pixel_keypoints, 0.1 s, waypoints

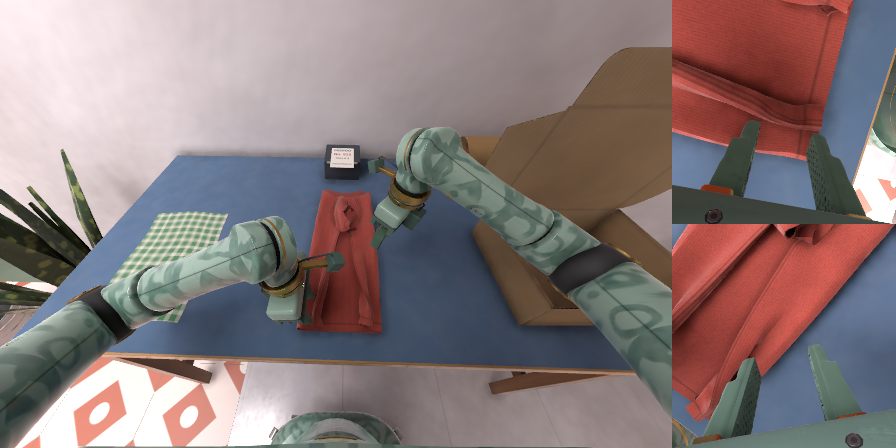R 102 28 495, -18 63 76, 65 -50 57, 40. L -58 167 450, 19 65 74, -3 76 -65, 39. Base. Head 0 49. Camera 1293, 0 -66 -75

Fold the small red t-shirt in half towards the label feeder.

R569487455540558456550529466 L449581498469645499471601499 B500500500 E503500
